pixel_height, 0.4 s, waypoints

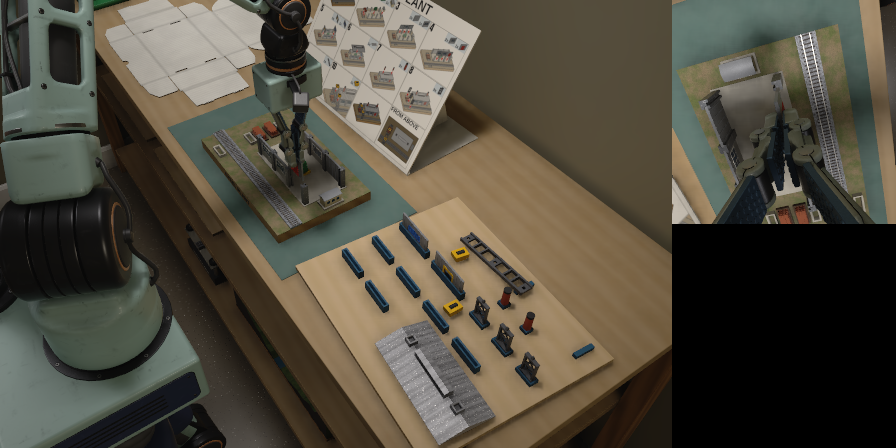R -89 747 870, 0 100 0, -84 0 -54, 2. Base. Camera 871, -2 73 68, 100 2 0

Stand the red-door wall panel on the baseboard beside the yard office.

R294156117500500500498 B500501500
